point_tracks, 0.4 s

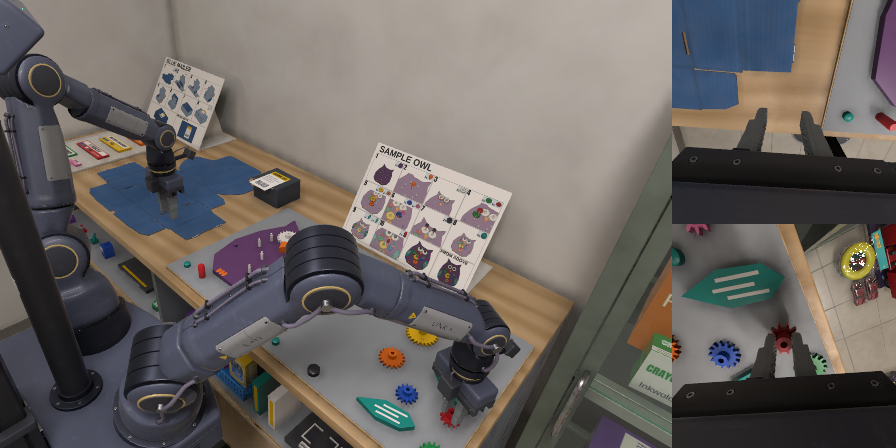R 218 351 850, -7 83 55, 47 51 -72, 18. L -460 -36 1255, -7 83 55, 74 41 -53, 38. Base. Camera 799, 7 -83 -55
0: (466.0, 368.8, 0.785)
1: (445.1, 403.1, 0.864)
2: (458.3, 419.4, 0.837)
10: (162.2, 170.9, 1.190)
11: (174.0, 214.2, 1.239)
12: (162.5, 205.8, 1.271)
base: (0.000, 0.000, 0.000)

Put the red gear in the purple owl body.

0: (437.6, 325.9, 0.815)
1: (422.8, 366.1, 0.888)
2: (428.9, 373.9, 0.873)
10: (162.1, 170.9, 1.190)
11: (173.9, 214.2, 1.240)
12: (162.4, 205.8, 1.271)
